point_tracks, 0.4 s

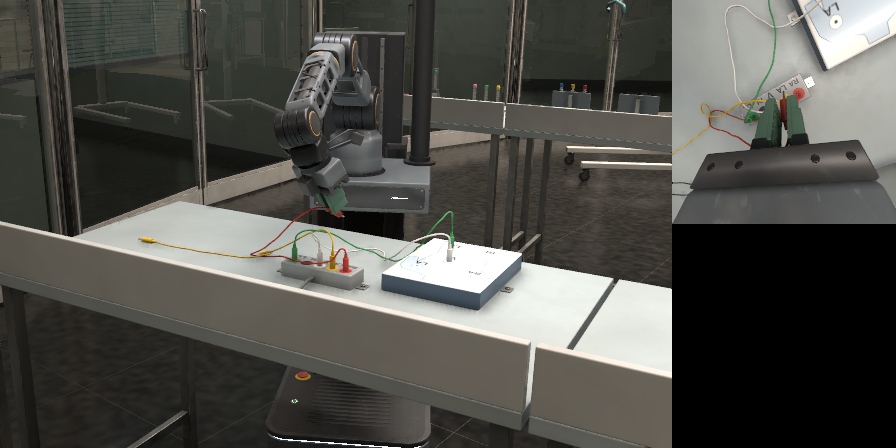R -3 -42 1595, 37 74 57, 66 22 -72, 11. Base. Camera 598, 1 -96 -29
0: (310.8, 155.0, 1.527)
1: (328.7, 200.3, 1.606)
2: (338.9, 203.5, 1.584)
base: (0.000, 0.000, 0.000)

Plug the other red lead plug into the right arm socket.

0: (391.6, 147.9, 1.534)
1: (389.2, 204.2, 1.588)
2: (398.5, 205.5, 1.579)
